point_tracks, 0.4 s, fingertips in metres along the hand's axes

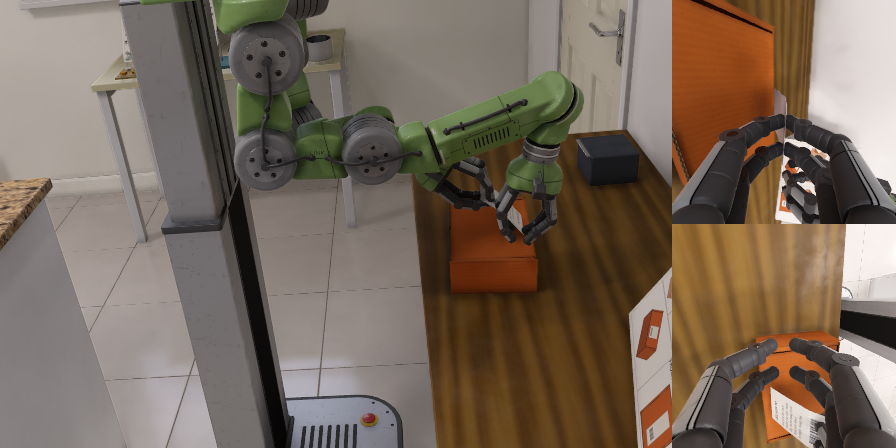R 330 14 1351, -9 86 51, -99 -14 6, 12, tips 18 -14 146, 18 14 146, -18 14 147, -18 -14 147. L 291 -57 1455, 87 47 14, 48 -73 -49, 0, tips 18 5 145, 18 -5 146, -18 -6 146, -18 4 146. Base. Camera 849, -11 -87 -49
0: (534.0, 171.2, 1.290)
1: (527.5, 231.9, 1.350)
2: (509.8, 229.3, 1.352)
3 thumb: (0.018, -0.014, 0.146)
4 index: (0.018, 0.014, 0.146)
5 middle: (-0.018, 0.014, 0.147)
6 ring: (-0.018, -0.014, 0.147)
10: (432.6, 163.2, 1.438)
11: (488.3, 189.4, 1.450)
12: (482.3, 197.1, 1.460)
13 thumb: (0.018, 0.005, 0.145)
14 index: (0.018, -0.005, 0.146)
15 middle: (-0.018, -0.006, 0.146)
16 ring: (-0.018, 0.004, 0.146)
base: (0.000, 0.000, 0.000)

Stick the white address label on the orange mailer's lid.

0: (534.0, 171.1, 1.291)
1: (527.7, 231.8, 1.351)
2: (509.8, 229.2, 1.353)
5 middle: (-0.018, 0.014, 0.146)
6 ring: (-0.018, -0.014, 0.146)
10: (426.9, 173.5, 1.447)
11: (481.8, 200.1, 1.460)
12: (475.8, 207.6, 1.470)
13 thumb: (0.018, -0.014, 0.135)
14 index: (0.018, 0.024, 0.128)
15 middle: (-0.018, 0.024, 0.128)
16 ring: (-0.018, -0.027, 0.125)
